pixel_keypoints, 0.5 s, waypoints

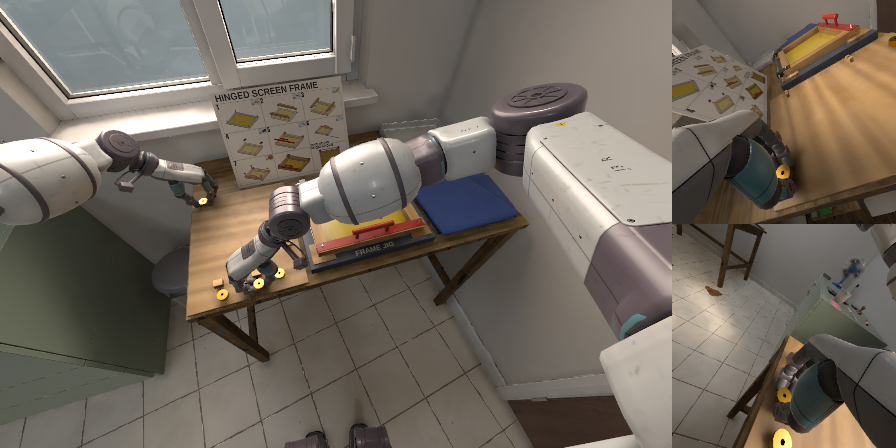R -199 152 648, 0 59 81, -96 23 -17, 19, tips 22 38 153, 34 78 154, 9 78 154. L -437 -76 818, 0 59 81, -89 37 -27, 17, tips 21 -38 153, 34 -74 155, 9 -77 154. Base. Head -8 54. Camera 641, 0 -59 -80

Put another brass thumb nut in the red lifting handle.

R410521395429560410419564413t501513497i499493498m500493498 L348395430364445439372440437t502486496i498508497m499506497 B500500500 E500500
